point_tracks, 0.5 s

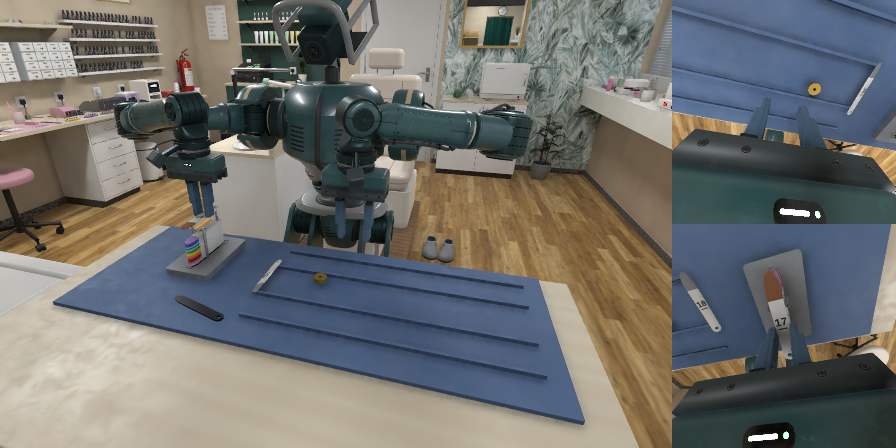R -281 -29 810, 0 90 43, -96 -12 26, 17. L 33 15 704, -1 90 43, -96 -13 25, 37. Base. Camera 442, 0 -90 -43
0: (193.3, 153.9, 0.759)
1: (210.2, 210.2, 0.806)
2: (195.0, 208.3, 0.815)
10: (354.9, 168.3, 0.653)
11: (338.2, 229.1, 0.711)
12: (368.2, 233.1, 0.697)
base: (0.000, 0.000, 0.000)

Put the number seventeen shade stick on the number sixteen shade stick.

0: (195.3, 162.5, 0.765)
1: (208.5, 217.4, 0.814)
2: (200.3, 216.4, 0.820)
10: (354.8, 168.4, 0.652)
11: (338.1, 229.2, 0.711)
12: (368.1, 233.2, 0.697)
